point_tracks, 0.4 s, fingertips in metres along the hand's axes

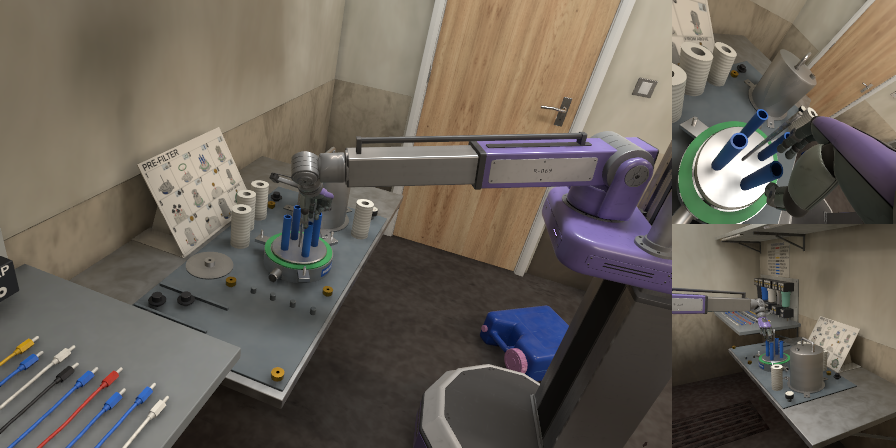R -74 -13 1356, -11 87 49, 34 -43 84, 43, tips 15 19 122, 24 77 123, 7 77 123, -8 31 78, -18 33 70. Base. Camera 1555, 14 -86 -49
0: (312.7, 179.9, 1.298)
1: (304.6, 223.2, 1.330)
2: (313.2, 213.8, 1.383)
3 thumb: (0.015, 0.019, 0.122)
4 index: (0.024, 0.077, 0.123)
5 middle: (0.007, 0.077, 0.123)
6 ring: (-0.008, 0.031, 0.078)
7 little: (-0.018, 0.033, 0.070)
base: (0.000, 0.000, 0.000)

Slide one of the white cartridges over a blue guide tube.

0: (330.7, 165.8, 1.347)
1: (320.4, 210.0, 1.366)
2: (331.8, 197.3, 1.445)
3 thumb: (0.015, 0.003, 0.122)
4 index: (0.024, 0.092, 0.122)
5 middle: (0.006, 0.092, 0.123)
6 ring: (-0.008, 0.031, 0.077)
